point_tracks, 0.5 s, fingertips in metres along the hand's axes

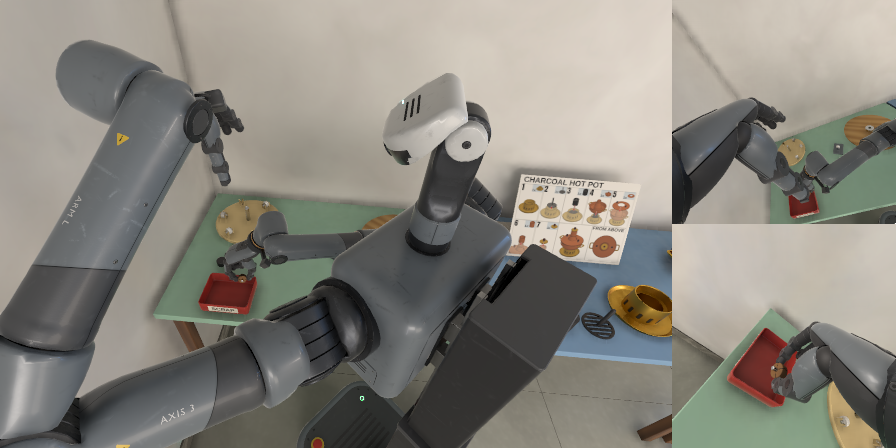R -277 153 997, -5 73 68, -100 -8 2, 9, tips 17 28 123, 25 63 125, 6 44 64, -13 42 57. L -177 -121 552, 19 54 82, 7 82 -56, 96, tips 17 13 122, 29 -106 123, 6 -107 125, -18 -107 121. Base. Camera 1678, 5 -73 -68
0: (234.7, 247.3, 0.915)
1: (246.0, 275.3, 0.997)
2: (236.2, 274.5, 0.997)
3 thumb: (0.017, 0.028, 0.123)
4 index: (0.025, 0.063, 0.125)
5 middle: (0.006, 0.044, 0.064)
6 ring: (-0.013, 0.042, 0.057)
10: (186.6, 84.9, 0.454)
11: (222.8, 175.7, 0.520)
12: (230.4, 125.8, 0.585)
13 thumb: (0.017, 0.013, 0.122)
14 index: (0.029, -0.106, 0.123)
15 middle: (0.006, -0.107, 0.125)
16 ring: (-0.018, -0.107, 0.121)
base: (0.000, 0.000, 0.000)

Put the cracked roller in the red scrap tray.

0: (233.6, 247.5, 0.916)
1: (243.6, 275.4, 0.997)
2: (236.9, 274.8, 0.998)
3 thumb: (0.018, 0.035, 0.122)
4 index: (0.024, 0.057, 0.123)
5 middle: (0.006, 0.045, 0.063)
6 ring: (-0.013, 0.042, 0.056)
10: (184.4, 85.0, 0.456)
11: (220.9, 175.5, 0.521)
12: (228.7, 125.9, 0.587)
base: (-0.010, 0.000, -0.007)
